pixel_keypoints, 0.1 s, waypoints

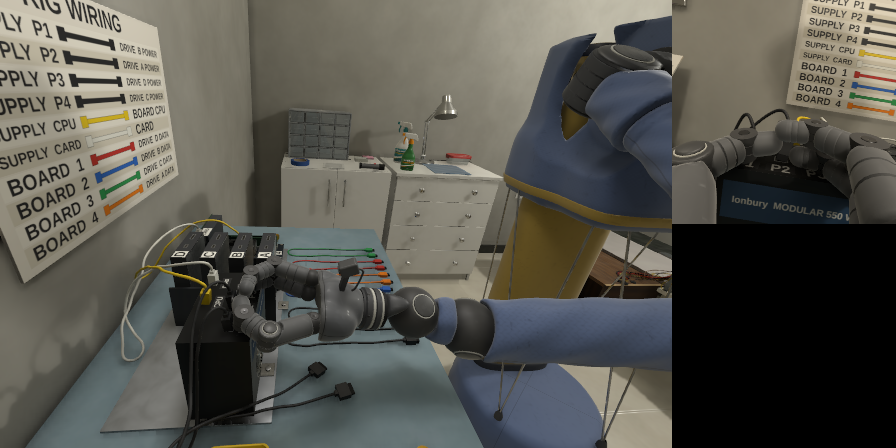R -136 97 405, -97 -14 -22, -12 -50 86, 0, tips 0 -13 159, 15 1 155, -15 16 161. Base. Camera 1231, 7 -91 -41

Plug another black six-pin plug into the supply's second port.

R484621505396618505399602506t500513492i500499499m500486493 B500500500
